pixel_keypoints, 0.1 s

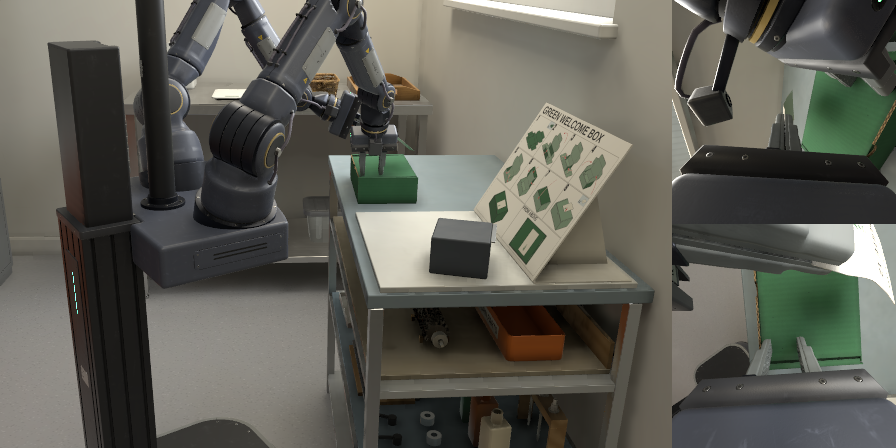R 91 -138 1793, -2 74 67, 100 -4 7, 35. L 112 -247 1826, 92 34 19, -39 88 28, 0. Base. Camera 554, 2 -94 -34

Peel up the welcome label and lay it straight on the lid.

R537361501522420500546419501 L502323498 B500500500
